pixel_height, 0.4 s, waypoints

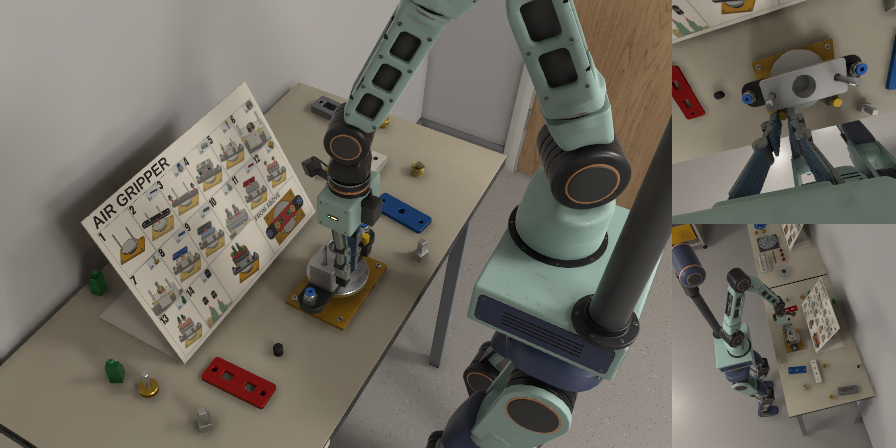R 31 931 807, 0 100 0, 50 0 87, 12. Base. Camera 1054, 1 72 69, 100 -1 0

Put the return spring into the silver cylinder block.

R345261129500500500511 B500500500
